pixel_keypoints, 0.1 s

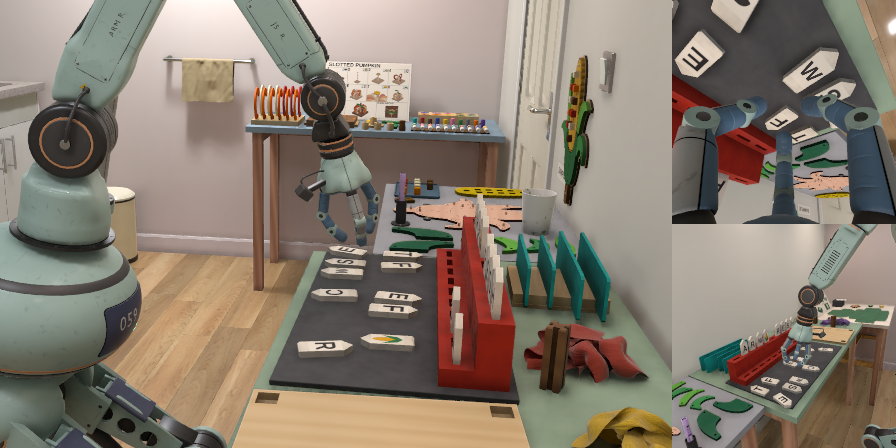R 37 15 1317, 23 90 38, -22 -33 92, 39, tips 0 -28 146, 24 14 146, -24 14 146. Base. Camera 1204, 2 -96 -27

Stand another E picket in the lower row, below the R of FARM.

R501409542523508534506499534t500500500i501500500m499500500 B500500500
